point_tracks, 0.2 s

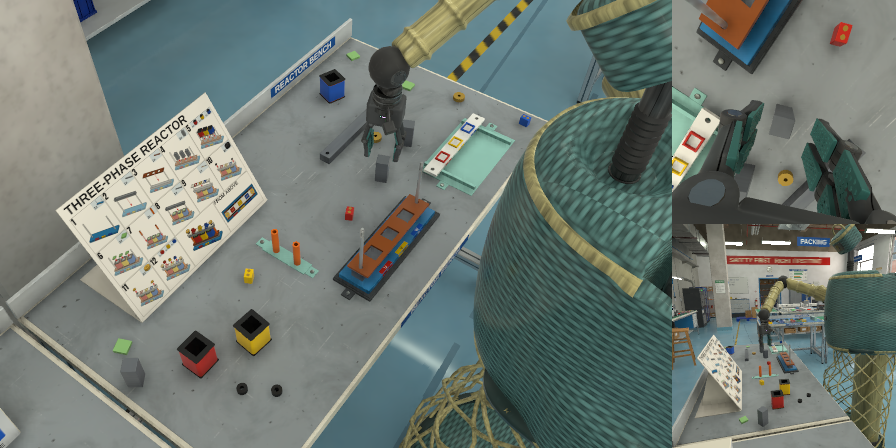R 112 -181 1626, 0 64 77, -97 -20 16, 56. Base. Camera 1253, 0 -64 -77
0: (385.2, 107.1, 1.534)
1: (398.0, 149.3, 1.620)
2: (366.7, 143.6, 1.632)
base: (0.000, 0.000, 0.000)

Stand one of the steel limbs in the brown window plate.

0: (385.8, 108.4, 1.548)
1: (398.5, 149.7, 1.635)
2: (367.3, 144.4, 1.646)
